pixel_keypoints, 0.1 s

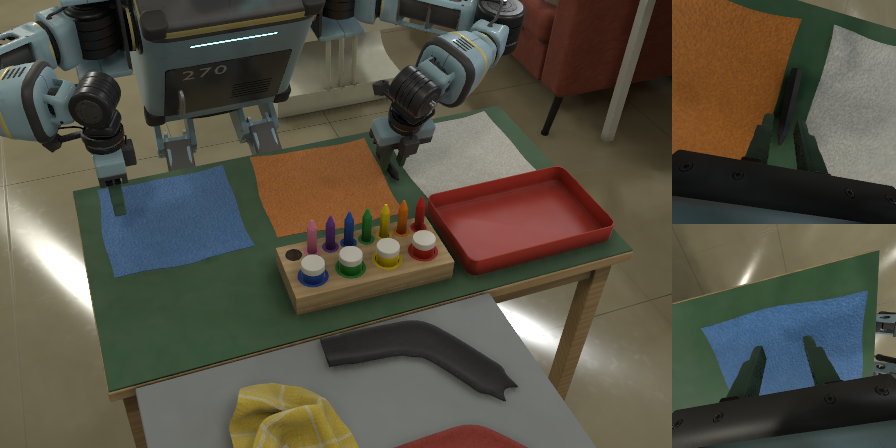R -390 -44 1396, -1 75 67, -34 -63 70, 46. L 112 -125 1550, -13 52 85, 94 -21 27, 26. Base. Camera 1731, 1 -75 -67

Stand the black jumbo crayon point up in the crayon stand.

R270380500 L567348500566402500545408500 B500500500
